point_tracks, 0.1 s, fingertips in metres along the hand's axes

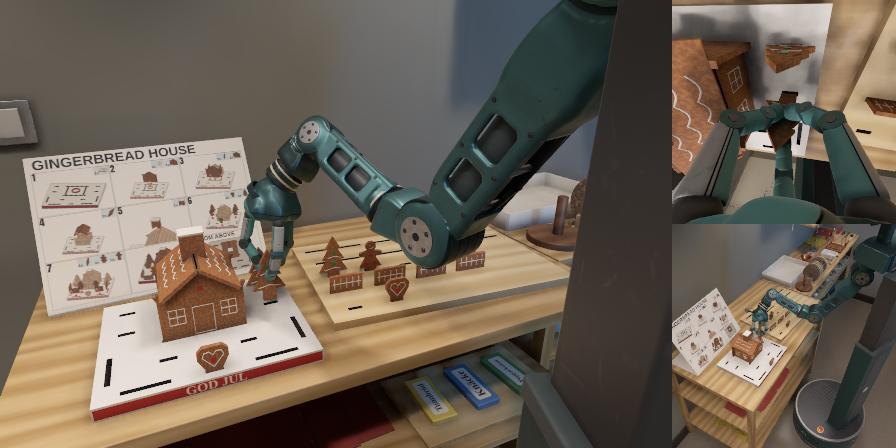R -119 78 807, -11 97 23, 99 13 -10, 4, tips 0 -9 151, 7 4 151, -12 7 153. Base. Camera 448, -2 -93 -36
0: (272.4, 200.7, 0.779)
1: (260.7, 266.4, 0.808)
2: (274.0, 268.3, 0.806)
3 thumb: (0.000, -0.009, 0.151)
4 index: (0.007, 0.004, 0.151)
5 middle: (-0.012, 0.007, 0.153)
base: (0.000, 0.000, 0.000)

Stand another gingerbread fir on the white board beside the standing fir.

0: (272.5, 203.3, 0.783)
1: (262.4, 269.0, 0.810)
2: (273.4, 270.5, 0.808)
3 thumb: (0.000, -0.001, 0.147)
4 index: (-0.005, -0.003, 0.144)
5 middle: (0.006, -0.003, 0.143)
